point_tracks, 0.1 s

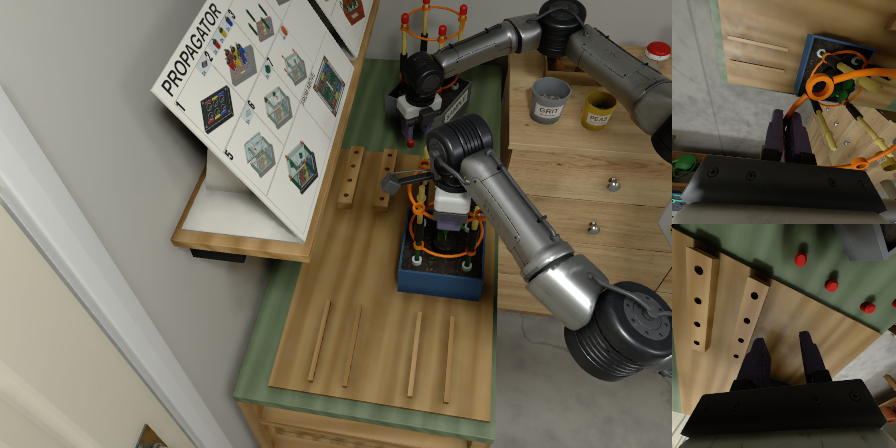R 198 -235 1409, 1 60 80, 91 -34 24, 38. L 191 -7 955, 7 63 77, 19 -77 61, 7. Base. Camera 1093, -7 -63 -77
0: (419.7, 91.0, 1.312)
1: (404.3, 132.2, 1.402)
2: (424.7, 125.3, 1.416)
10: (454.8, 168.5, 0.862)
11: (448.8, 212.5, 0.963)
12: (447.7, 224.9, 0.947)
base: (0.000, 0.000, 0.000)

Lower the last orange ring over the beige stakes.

0: (415.8, 94.5, 1.369)
1: (401.9, 133.4, 1.460)
2: (423.1, 128.8, 1.467)
10: (456.8, 148.2, 0.897)
11: (450.5, 194.0, 0.996)
12: (449.7, 202.7, 0.984)
